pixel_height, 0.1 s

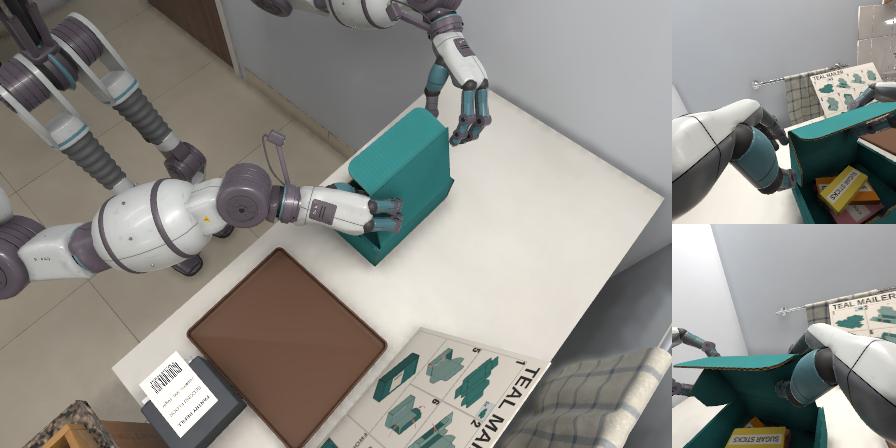R 89 662 370, 70 60 39, 67 -37 -65, 4, tips 21 46 152, 30 71 154, 6 71 153. L 207 644 525, -12 85 -51, -60 35 72, 46, tips 22 -25 153, 30 -91 155, 6 -91 154. Base. Camera 820, 0 89 45, 100 0 0

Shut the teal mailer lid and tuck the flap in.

R386203158500500500496t501513496i500491497m500495498 L445132168485501513501t500500500i500500500m500501500
